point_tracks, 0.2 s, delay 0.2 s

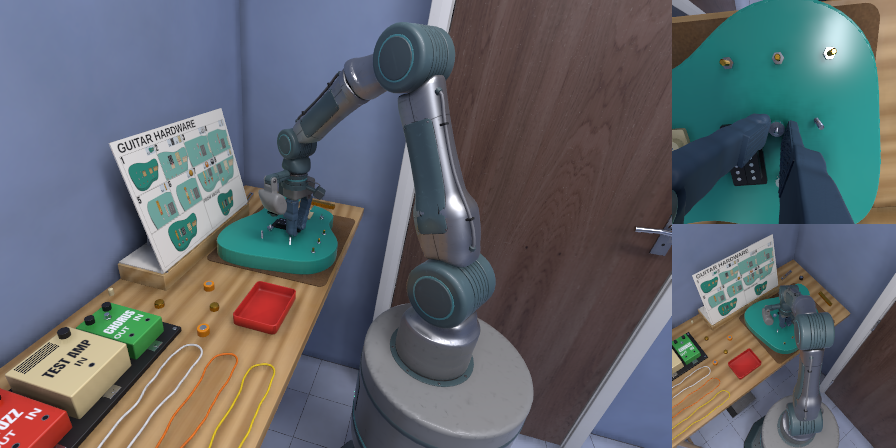R -121 16 1023, -10 88 47, -59 33 -74, 17. Base. Camera 575, 9 -88 -47
0: (293.7, 189.4, 0.967)
1: (296.2, 226.6, 1.037)
2: (287.3, 231.1, 1.010)
base: (0.000, 0.000, 0.000)

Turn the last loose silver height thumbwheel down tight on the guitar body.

0: (281.5, 177.7, 0.957)
1: (283.7, 215.4, 1.030)
2: (276.7, 220.5, 0.999)
